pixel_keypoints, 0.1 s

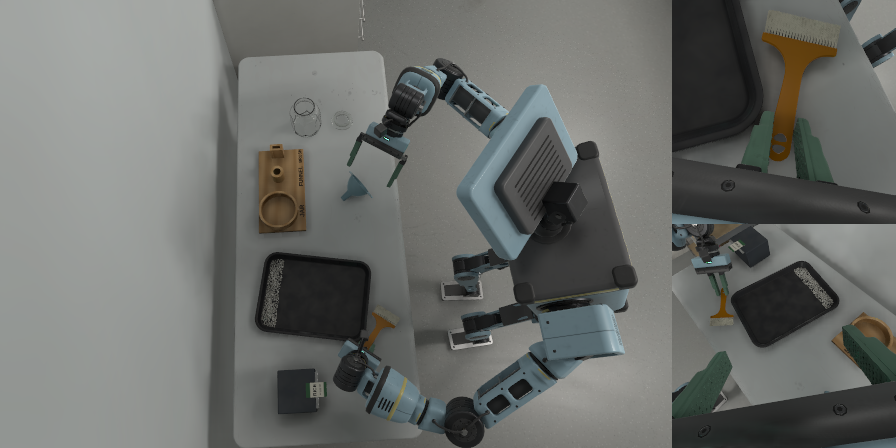R 93 -140 1316, -40 81 43, -88 -47 7, 110. L 95 367 1483, 29 -12 95, 84 51 -19, 21. Base. Camera 1562, -1 -35 -94

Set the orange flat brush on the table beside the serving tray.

R553362500 L520704512534685512528679509
